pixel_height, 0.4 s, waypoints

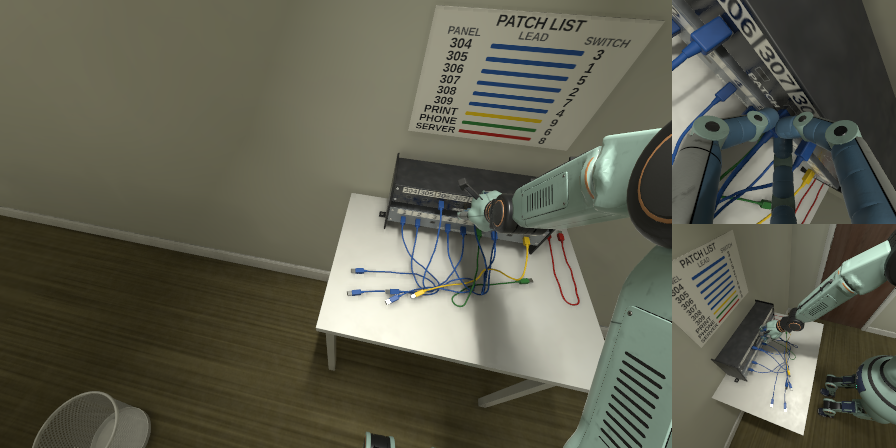R 371 580 507, 16 72 67, 95 -30 9, 3, tips 0 -14 145, 1 0 139, -13 6 145. Base. Camera 758, 0 78 62, 100 0 0

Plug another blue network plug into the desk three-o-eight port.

R475209177500500500502t500498500i502501500m498501500 B500500500
